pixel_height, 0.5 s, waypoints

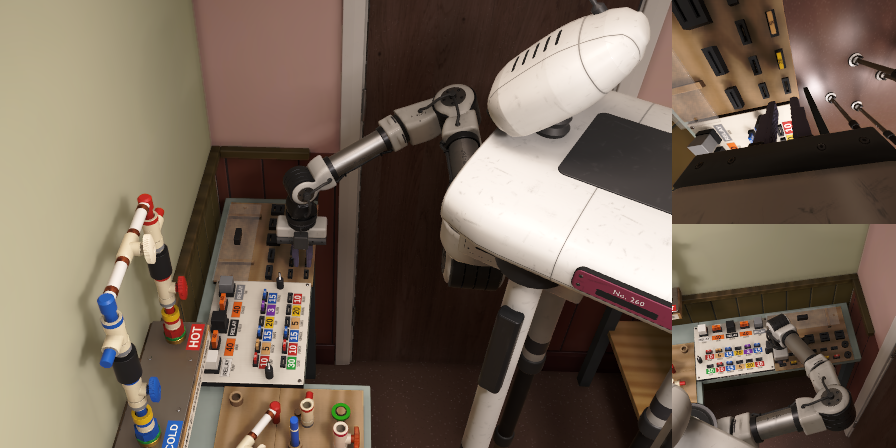R -63 1097 1115, 0 100 -1, 100 0 -3, 18. Base. Camera 1156, 1 66 75, 100 -1 0

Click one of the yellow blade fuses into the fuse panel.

R306249045500500500500 B500500500
